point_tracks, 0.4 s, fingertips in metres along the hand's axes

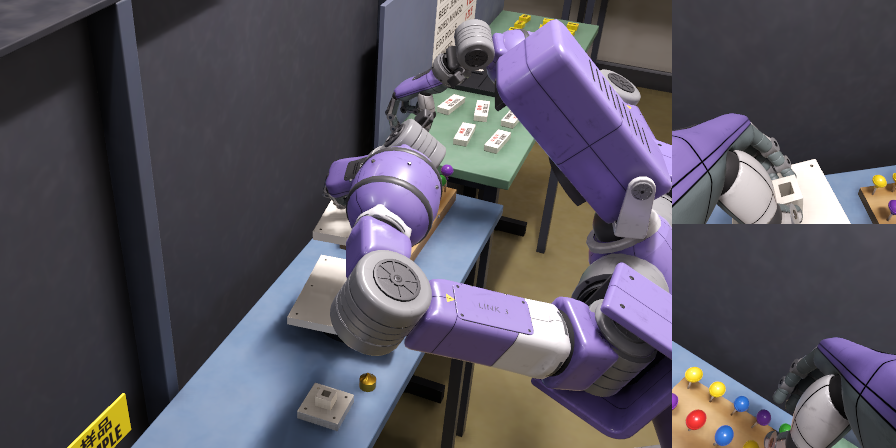R 145 -180 1651, -2 83 55, -90 -26 36, 28, tips 15 25 124, 24 68 125, 6 68 125, -10 40 66. L 37 -40 1371, 13 46 88, 96 16 -23, 21, tips 15 -28 124, 23 -63 125, 6 -64 125, -11 -43 56. Camera 980, 2 -83 -55
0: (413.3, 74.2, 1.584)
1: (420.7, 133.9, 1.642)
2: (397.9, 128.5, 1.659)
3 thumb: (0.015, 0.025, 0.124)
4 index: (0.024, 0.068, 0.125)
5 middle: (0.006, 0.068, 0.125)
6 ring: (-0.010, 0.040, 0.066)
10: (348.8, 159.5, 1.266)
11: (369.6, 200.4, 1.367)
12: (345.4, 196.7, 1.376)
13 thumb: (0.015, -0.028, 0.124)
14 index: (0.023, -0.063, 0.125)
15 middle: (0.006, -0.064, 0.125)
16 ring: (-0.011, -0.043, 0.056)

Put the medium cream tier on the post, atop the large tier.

0: (413.4, 74.2, 1.584)
1: (420.8, 133.8, 1.642)
2: (397.8, 128.4, 1.659)
4 index: (0.024, 0.069, 0.125)
5 middle: (0.006, 0.069, 0.125)
6 ring: (-0.010, 0.040, 0.067)
10: (348.6, 164.1, 1.270)
11: (365.0, 203.4, 1.373)
12: (349.8, 201.1, 1.379)
13 thumb: (0.017, -0.050, 0.117)
14 index: (0.022, -0.052, 0.121)
15 middle: (0.005, -0.055, 0.121)
